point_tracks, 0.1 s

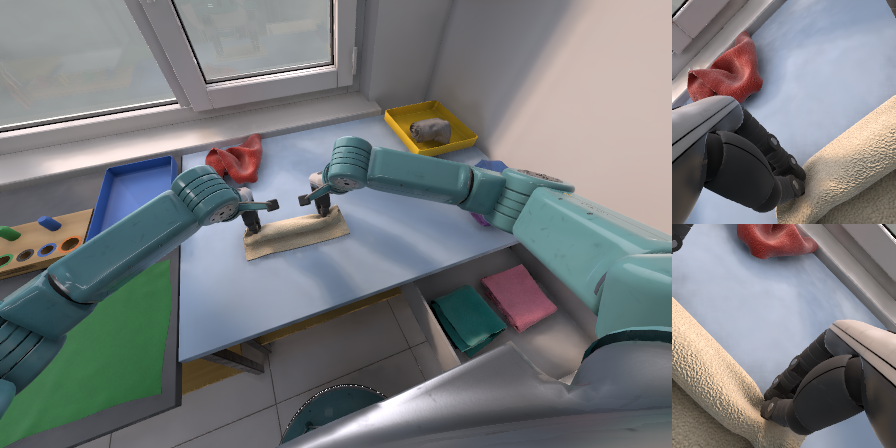R -34 -36 604, -1 67 74, -39 -69 61, 0, tips 16 36 125, 20 47 124, 5 49 126. L -191 3 575, 8 64 77, 29 72 -63, 0, tips 14 -36 124, 21 -43 123, 5 -49 126. Base. Head -20 54. Camera 1204, 0 -58 -81
0: (319.8, 168.3, 0.515)
1: (322.8, 211.3, 0.598)
2: (319.9, 206.0, 0.610)
3: (0.016, 0.036, 0.125)
4: (0.020, 0.047, 0.124)
5: (0.005, 0.049, 0.126)
10: (234.1, 186.1, 0.483)
11: (254.5, 227.5, 0.569)
12: (253.8, 221.3, 0.581)
13: (0.014, -0.036, 0.124)
14: (0.021, -0.043, 0.123)
15: (0.005, -0.049, 0.126)
base: (0.000, 0.000, 0.000)
head: (-0.351, 0.951)

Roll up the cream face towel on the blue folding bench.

0: (318.3, 165.2, 0.518)
1: (320.5, 206.6, 0.606)
2: (317.7, 201.1, 0.617)
3: (0.017, 0.050, 0.120)
4: (0.020, 0.039, 0.121)
5: (0.004, 0.044, 0.123)
10: (233.6, 182.3, 0.487)
11: (253.5, 222.0, 0.577)
12: (252.8, 215.8, 0.589)
13: (0.017, -0.051, 0.119)
14: (0.020, -0.038, 0.121)
15: (0.005, -0.044, 0.123)
